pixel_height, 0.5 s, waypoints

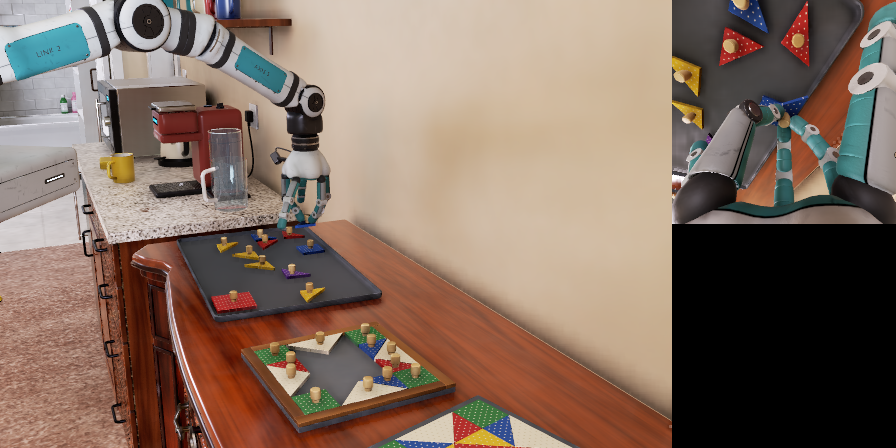R -69 426 1535, 0 100 0, 99 0 -14, 11, tips 0 -13 147, 108 -35 133, 9 11 146, -7 11 147, -106 -35 134. Camera 499, 0 28 96, 100 1 0

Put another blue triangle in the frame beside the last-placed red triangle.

R306227085500502500489t500503498i499500501m500499500r501497499l502501502
